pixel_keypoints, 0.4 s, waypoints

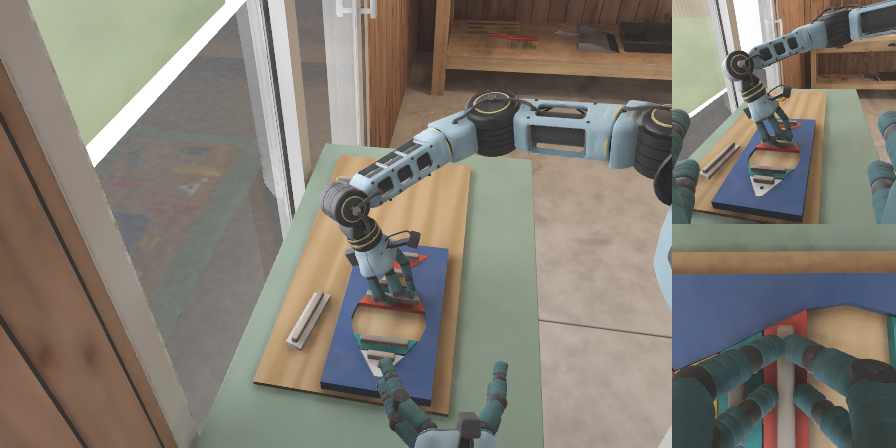R 120 127 1082, 48 73 49, -22 64 -73, 0, tips 19 -7 130, 19 6 130, -19 13 131, -19 -11 131. L 124 183 681, 1 -60 80, 100 2 1, 112, tips 19 66 131, 19 -66 131, -19 -66 131, -19 66 131. Base. Camera 866, -5 -76 -65

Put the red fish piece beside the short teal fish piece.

R534533503564593504561608501t500495501i500506500m500500500r500499499 L620868500 B500500500
